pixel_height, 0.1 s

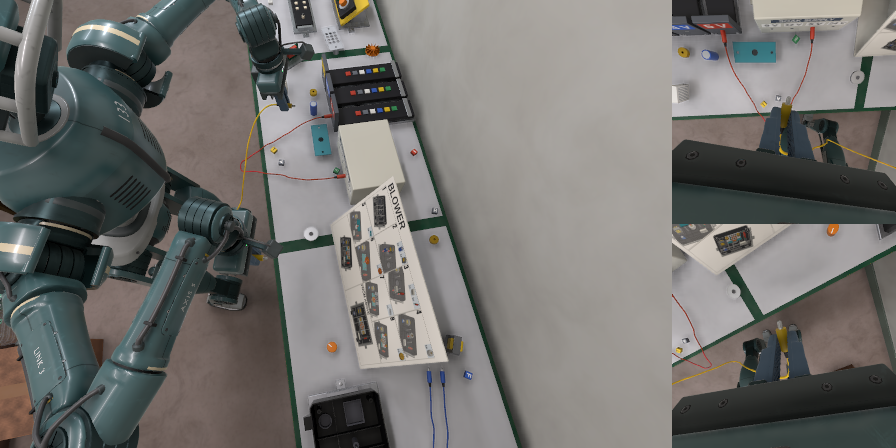R -148 654 173, 13 99 0, -7 1 -100, 11. L -108 654 568, 14 99 -1, -8 0 -100, 10. Base. Camera 948, 3 94 35, 100 -3 0

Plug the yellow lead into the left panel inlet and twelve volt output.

R253256293500500500490 L283102294500500500490 B500502503
